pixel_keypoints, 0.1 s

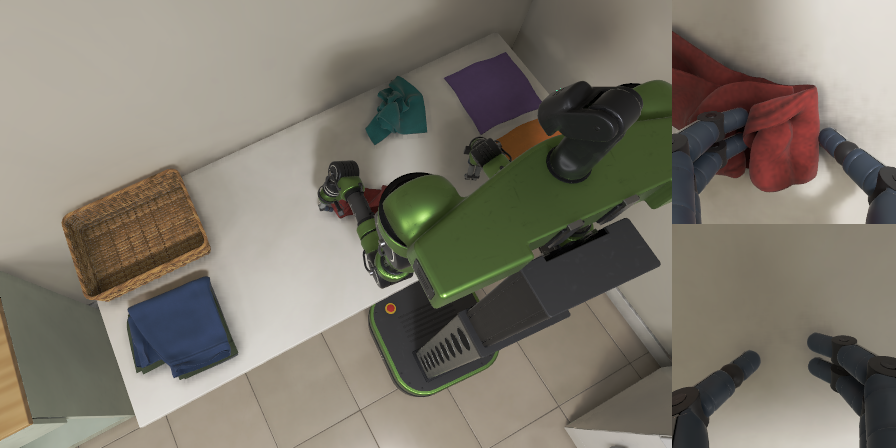R 470 -196 1677, 3 36 93, -12 93 -35, 39, tips 0 -28 145, 12 27 147, -12 27 147. L 15 -66 1671, 25 28 93, -91 38 14, 57, tips 0 38 145, 12 -37 146, -12 -37 147. Base. Camera 1560, -3 -36 -93

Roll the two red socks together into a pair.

R641390500633402501632428499t500500500i500500500m500500500 L496453503495477502513466503t500495500i500505500m500505500
